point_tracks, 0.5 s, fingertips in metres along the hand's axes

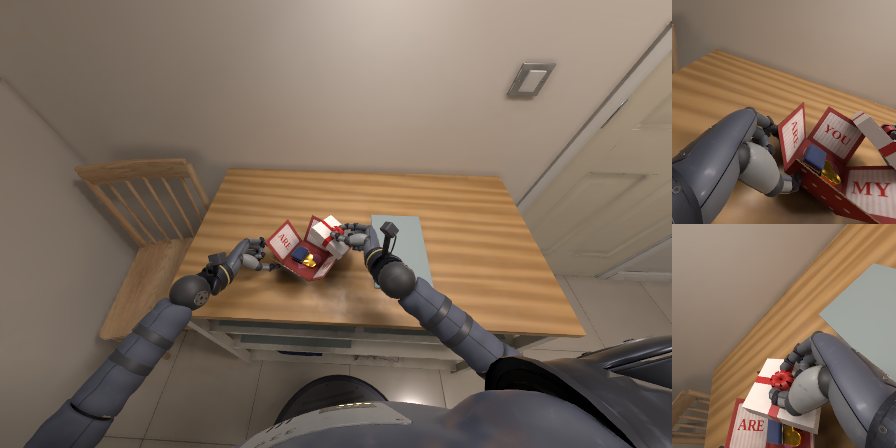R 9 19 659, -85 -19 49, 52 -42 75, 15, tips 16 25 124, 15 68 125, 7 44 69, -10 41 61, -22 40 55. L -172 86 679, 78 16 60, 30 75 -59, 33, tips 15 -13 125, 15 -80 126, 6 -44 74, -10 -40 66, -21 -39 60. Base. Head -12 52. Camera 636, 0 -62 -78
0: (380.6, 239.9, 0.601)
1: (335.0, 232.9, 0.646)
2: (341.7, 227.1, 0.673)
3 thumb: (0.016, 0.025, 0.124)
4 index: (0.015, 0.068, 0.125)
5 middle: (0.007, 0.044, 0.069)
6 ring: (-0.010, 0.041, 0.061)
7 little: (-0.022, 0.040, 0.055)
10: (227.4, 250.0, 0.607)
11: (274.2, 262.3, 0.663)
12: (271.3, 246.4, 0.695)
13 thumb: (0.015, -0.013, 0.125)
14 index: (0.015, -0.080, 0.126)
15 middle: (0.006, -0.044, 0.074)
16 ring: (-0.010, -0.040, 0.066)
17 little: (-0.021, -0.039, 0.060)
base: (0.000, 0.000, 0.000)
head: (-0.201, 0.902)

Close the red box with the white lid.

0: (371.1, 237.1, 0.589)
1: (327.2, 229.9, 0.642)
2: (331.3, 226.4, 0.657)
3 thumb: (0.015, 0.029, 0.123)
4 index: (0.016, 0.065, 0.125)
7 little: (-0.021, 0.040, 0.055)
10: (228.0, 247.3, 0.605)
11: (274.0, 257.9, 0.665)
12: (273.4, 250.5, 0.679)
13 thumb: (0.016, -0.033, 0.122)
14 index: (0.016, -0.062, 0.123)
15 middle: (0.006, -0.044, 0.069)
16 ring: (-0.010, -0.040, 0.062)
17 little: (-0.020, -0.039, 0.056)
